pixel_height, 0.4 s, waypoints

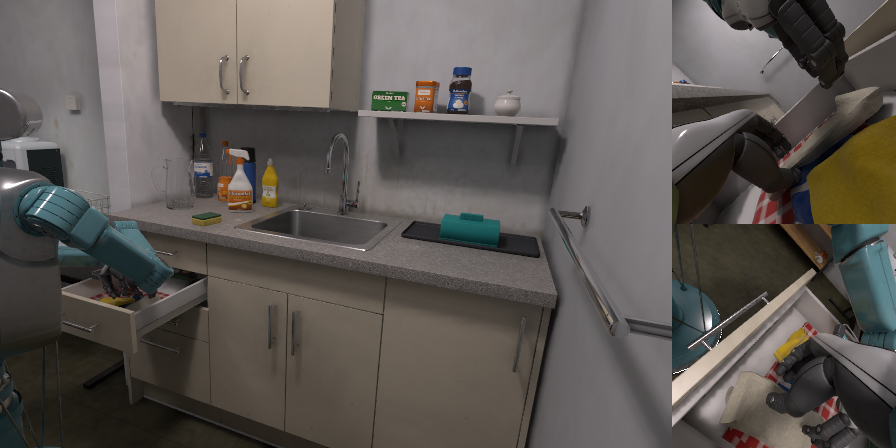R -701 605 1284, 32 94 -13, -87 35 35, 28, tips 15 26 124, 21 68 125, 4 69 125. L -663 664 1394, 46 87 -18, -80 50 32, 29, tips 15 -25 124, 21 -71 126, 4 -68 125. Base. Camera 706, 1 25 97, 100 -5 0

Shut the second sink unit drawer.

R118292102500500500501t500499501i500500500m500501500 L145294045500500500499t500501500i500503500m500499500 B500500500
